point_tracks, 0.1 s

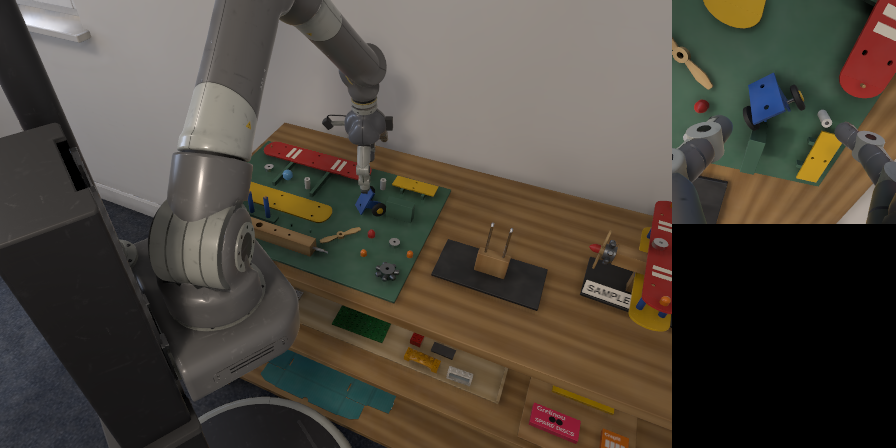R 81 -141 1274, 9 72 69, 17 -69 71, 102, tips 0 -63 176, 30 124 157, 0 62 178, -30 124 157. Base. Camera 1636, -2 -74 -67
0: (364.8, 127.9, 1.191)
1: (363.9, 183.0, 1.231)
2: (369.7, 153.9, 1.317)
3: (0.000, -0.063, 0.176)
4: (0.030, 0.124, 0.157)
5: (0.000, 0.062, 0.178)
6: (-0.030, 0.124, 0.157)
base: (0.000, 0.000, 0.000)

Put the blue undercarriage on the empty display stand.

0: (363.6, 128.5, 1.191)
1: (366.0, 183.8, 1.228)
2: (368.7, 154.2, 1.316)
3: (0.000, -0.064, 0.176)
6: (-0.030, 0.125, 0.157)
